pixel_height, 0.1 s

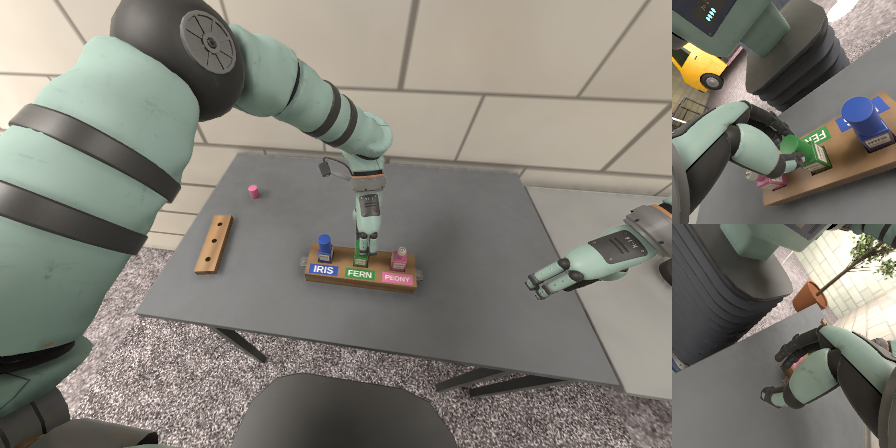R 322 354 154, -1 100 0, -99 -1 -11, 34, tips 12 16 105, 20 62 105, 5 63 105. L 49 422 283, 0 100 0, -14 0 99, 17, tips 18 -26 104, 20 -57 105, 4 -53 104. Base. Head 8 45. Camera 526, -1 78 62, 100 2 0

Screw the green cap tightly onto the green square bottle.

R553287172t500500500m500500500 L362243103500498500485t498495498i499503499m500502499 B500500500
